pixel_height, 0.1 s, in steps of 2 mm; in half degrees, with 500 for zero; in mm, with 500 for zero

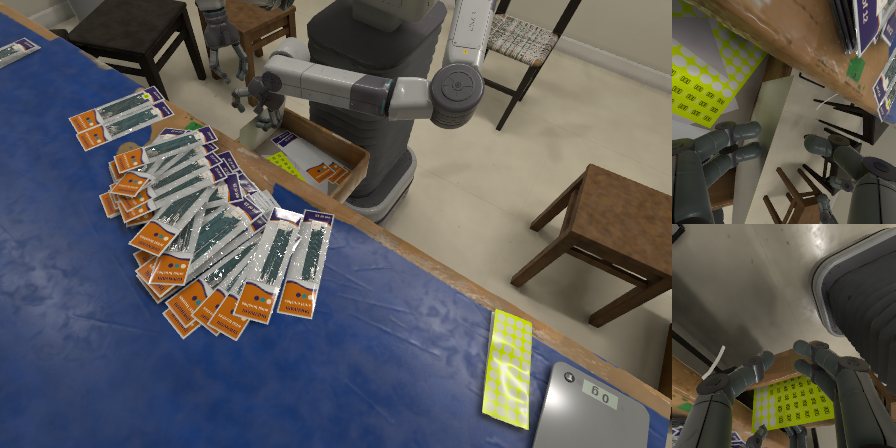R -266 700 956, 15 96 -23, 84 0 55, 21, tips 0 -19 146, 12 18 147, -12 19 147. L -200 709 792, -52 84 11, -81 -53 23, 41, tips 0 28 129, 12 -29 130, -12 -29 130. Camera 1474, 5 84 54, 100 -5 0

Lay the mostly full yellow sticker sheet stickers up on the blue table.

R233075387500500500501i500500500m500500500 L246119381484505493497t500499500i500502500m500502500
